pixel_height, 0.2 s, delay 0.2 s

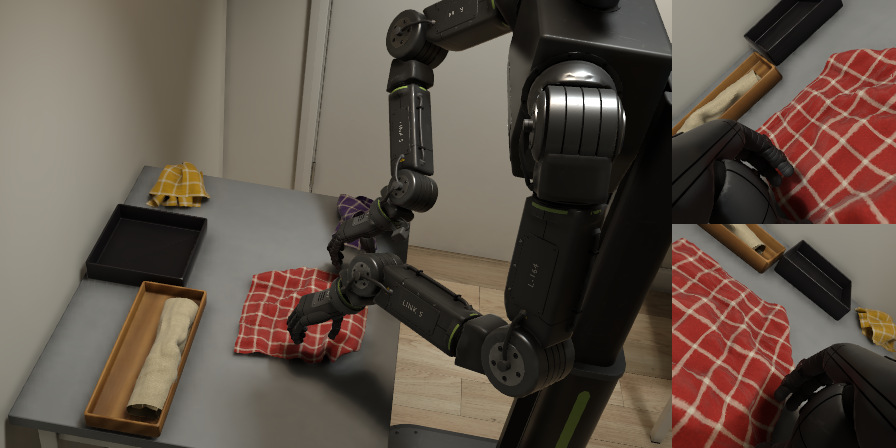R 142 1059 1184, 5 100 -9, -98 6 20, 36, tips 12 15 105, 18 63 105, 3 64 105, -11 64 102, -24 66 92. L 80 1057 1002, 9 99 5, 98 -8 -20, 37, tips 13 -14 104, 18 -64 105, 3 -64 105, -11 -64 102, -23 -66 92. Base. Camera 1111, 7 63 77, 99 -11 0

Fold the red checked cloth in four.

R318259066501497507504t500498500i500502500m500501500r500502500l500501500 L301320068501497509502t500501500i500498500m500499500r500499500l500498500
